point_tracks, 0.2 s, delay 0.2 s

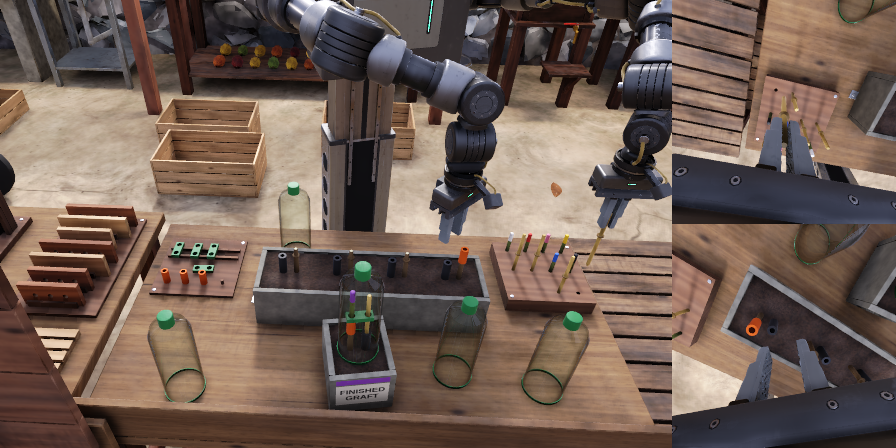R 231 17 1034, -2 78 63, -74 41 -53, 30. L 550 -6 1040, -2 78 63, -100 -4 2, 7. Base. Camera 1689, 2 -77 -63
0: (460.1, 182.1, 0.958)
1: (457.2, 226.2, 1.047)
2: (441.9, 236.5, 1.020)
10: (628.7, 170.2, 0.964)
11: (599.5, 219.7, 1.040)
12: (612.8, 220.2, 1.039)
base: (0.000, 0.000, 0.000)

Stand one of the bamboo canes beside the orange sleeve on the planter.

0: (407.1, 196.9, 0.952)
1: (408.7, 239.8, 1.041)
2: (392.0, 250.6, 1.014)
10: (602.9, 156.7, 0.900)
11: (574.5, 210.3, 0.976)
12: (587.3, 210.8, 0.976)
